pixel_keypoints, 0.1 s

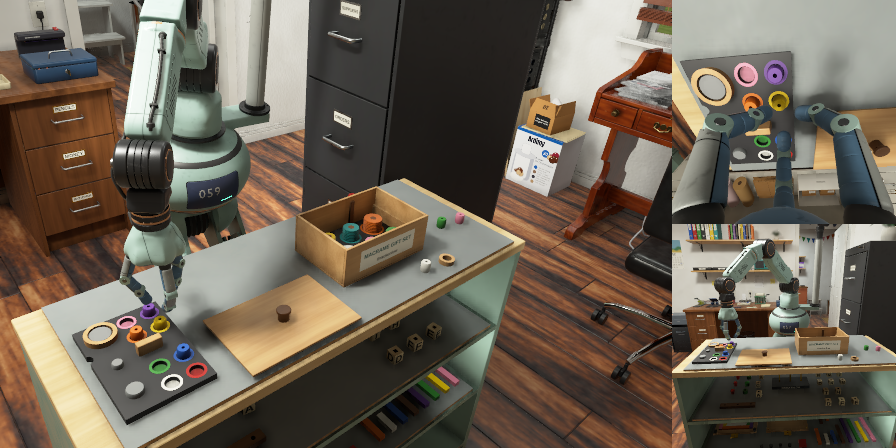R -301 126 958, -6 86 51, 99 0 12, 31, tips 0 -24 146, 20 11 147, -20 11 147. Base. Camera 1506, 6 -85 -52

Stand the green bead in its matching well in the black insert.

R339490507329579506361579507t500500500i500500500m499501500 B500500500
